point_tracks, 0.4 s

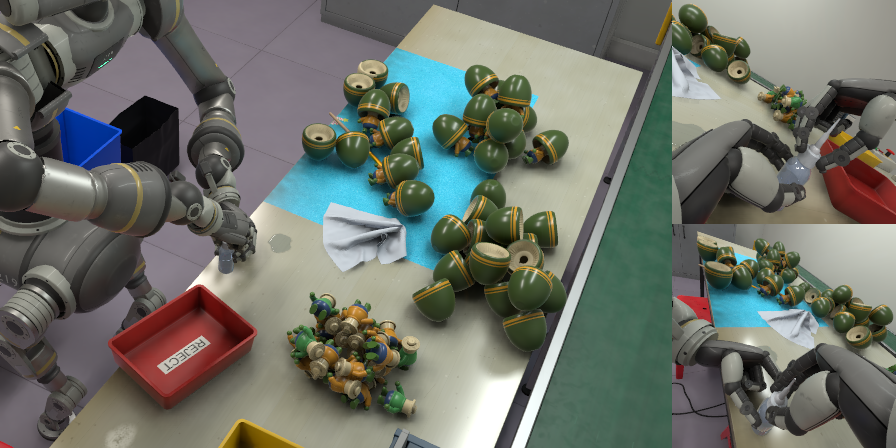R -201 30 1618, -20 49 85, 95 -11 29, 13, tips 12 24 104, 20 49 106, 5 51 105, -8 34 55, -18 33 49. L -203 55 1648, -28 80 -54, -96 -25 13, 22, tips 14 -21 105, 21 -55 105, 6 -55 106, -9 -36 47, -18 -35 43. Camera 1959, 11 -73 -67
0: (233.3, 206.4, 1.516)
1: (218.1, 240.4, 1.613)
2: (235.6, 238.3, 1.622)
3: (0.012, 0.024, 0.104)
4: (0.020, 0.049, 0.106)
5: (0.005, 0.051, 0.105)
6: (-0.008, 0.034, 0.055)
7: (-0.018, 0.033, 0.049)
10: (248.6, 202.2, 1.712)
11: (217.1, 249.3, 1.650)
12: (237.9, 254.8, 1.645)
13: (0.014, -0.021, 0.105)
14: (0.021, -0.055, 0.105)
15: (0.006, -0.055, 0.106)
16: (-0.009, -0.036, 0.047)
17: (-0.018, -0.035, 0.043)

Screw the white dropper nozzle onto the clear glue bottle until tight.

0: (222.4, 207.0, 1.515)
1: (221.4, 238.8, 1.620)
2: (231.8, 241.2, 1.618)
3: (0.019, 0.066, 0.079)
4: (0.016, 0.027, 0.094)
5: (0.003, 0.030, 0.093)
6: (-0.008, 0.034, 0.051)
7: (-0.017, 0.034, 0.046)
10: (248.8, 203.6, 1.714)
11: (221.0, 251.8, 1.653)
12: (234.5, 255.4, 1.649)
13: (0.015, -0.054, 0.092)
14: (0.018, -0.042, 0.101)
15: (0.004, -0.038, 0.098)
16: (-0.009, -0.036, 0.046)
